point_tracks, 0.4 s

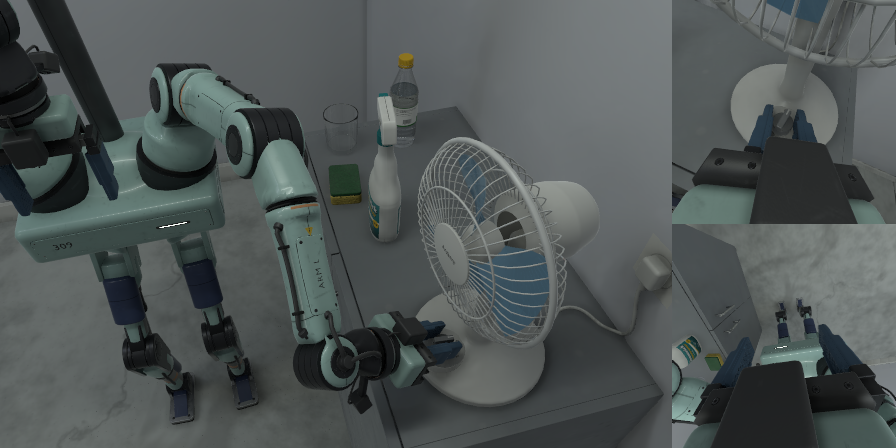R -335 -37 640, 4 69 72, -97 19 -13, 94. L 163 176 778, 78 2 62, 48 61 -62, 31. Camera 747, -4 -69 -72
0: (20.2, 111.4, 0.553)
1: (113.7, 184.7, 0.647)
2: (18.6, 201.7, 0.632)
10: (385.0, 349.9, 0.704)
11: (452.7, 351.9, 0.762)
12: (432.2, 326.6, 0.794)

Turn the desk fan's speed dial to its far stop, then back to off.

0: (20.5, 111.9, 0.553)
1: (114.0, 185.2, 0.647)
2: (18.9, 202.1, 0.632)
10: (375.2, 323.9, 0.731)
11: (446.5, 351.7, 0.762)
12: (439.4, 325.9, 0.793)
